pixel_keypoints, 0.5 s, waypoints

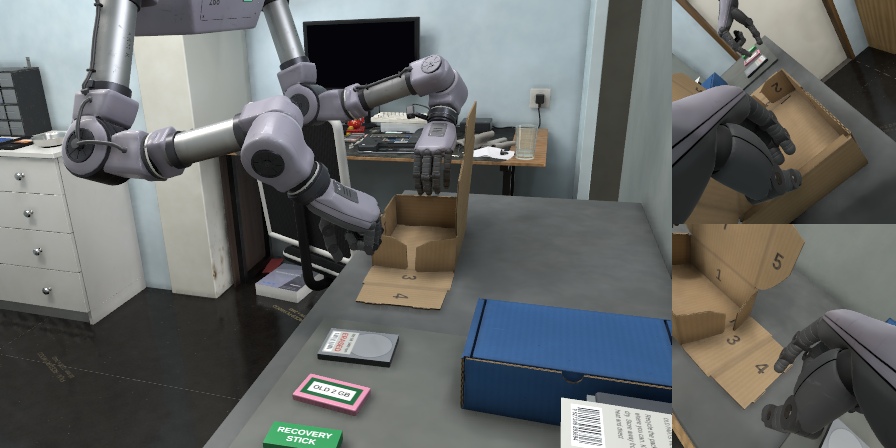R 29 43 913, 6 83 55, 99 -10 5, 21, tips 15 21 124, 23 71 126, 5 44 74, -11 40 66, -27 37 59. L 190 -77 1246, 2 96 26, 40 -25 88, 15, tips 15 -33 125, 22 -64 125, 5 -61 125, -12 -58 122, -31 -59 109. Base. Camera 1297, -5 -94 -34

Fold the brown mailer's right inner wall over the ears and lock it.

R500442520490560477520555482t500500500i500500500m500500499r500500500l500500500 L578353506575439465573436474t500490500i500508500m500510500r500507500l501506500 B500500500
